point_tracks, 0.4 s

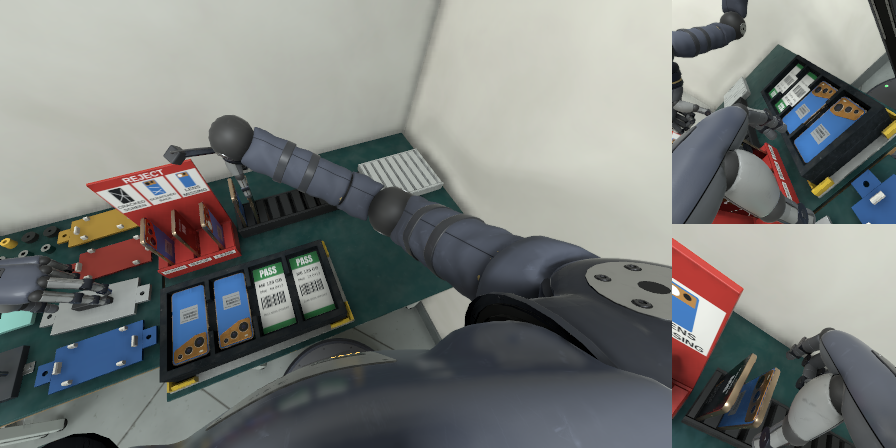R -234 -118 632, -5 54 84, -35 -80 49, 63, tips 15 -6 124, 15 100 125, 6 44 74, -10 40 66, -22 39 60. L -475 143 455, 16 46 87, -97 24 6, 90, tips 15 6 124, 24 -100 125, 6 -99 125, -10 -40 66, -22 -39 60. Base. Camera 674, 0 -52 -85
0: (227.8, 136.9, 0.531)
1: (245.3, 188.1, 0.612)
2: (239.9, 164.9, 0.652)
3: (0.015, -0.006, 0.124)
4: (0.015, 0.100, 0.125)
5: (0.006, 0.044, 0.074)
6: (-0.010, 0.040, 0.066)
7: (-0.022, 0.039, 0.060)
10: (-17.5, 285.2, 0.351)
11: (47.1, 307.9, 0.458)
12: (102.0, 294.5, 0.452)
13: (0.015, 0.006, 0.124)
14: (0.024, -0.100, 0.125)
15: (0.006, -0.099, 0.125)
16: (-0.010, -0.040, 0.066)
17: (-0.022, -0.039, 0.060)
base: (0.000, 0.000, 0.000)

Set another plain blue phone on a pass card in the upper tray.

0: (230.9, 144.0, 0.549)
1: (247.1, 192.9, 0.629)
2: (241.7, 170.0, 0.670)
6: (-0.010, 0.040, 0.065)
7: (-0.021, 0.039, 0.060)
10: (-17.4, 285.1, 0.351)
11: (47.1, 307.8, 0.459)
12: (102.0, 294.5, 0.452)
14: (0.024, -0.099, 0.125)
17: (-0.021, -0.039, 0.060)
